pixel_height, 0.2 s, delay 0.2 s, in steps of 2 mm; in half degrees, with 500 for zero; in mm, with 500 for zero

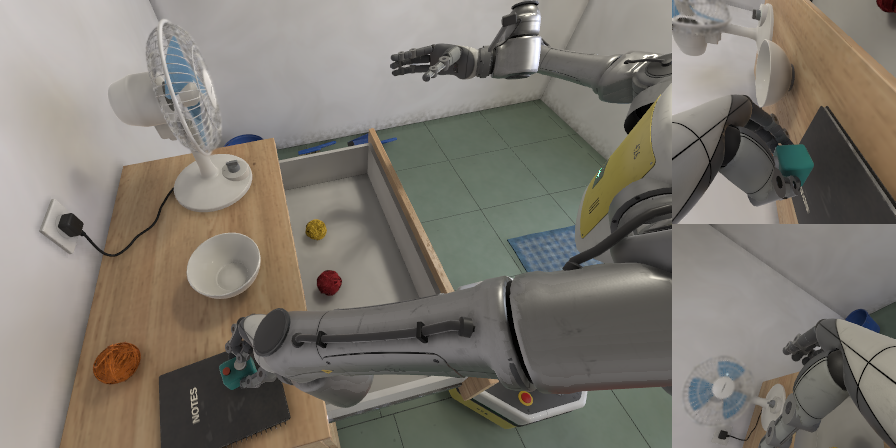R 151 391 726, -90 1 -44, -43 21 88, 104, tips 9 -10 133, 25 112 135, 7 113 135, -11 113 131. L -183 572 137, -60 74 -30, 44 0 -90, 31, tips 14 -25 134, 25 -73 136, 7 -73 135, -11 -46 60. Camera 1594, -4 80 60, 100 5 0

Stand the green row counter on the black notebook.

R410066602500500500500 L218386502501499499485t501487497i499508498m500505499r500501501
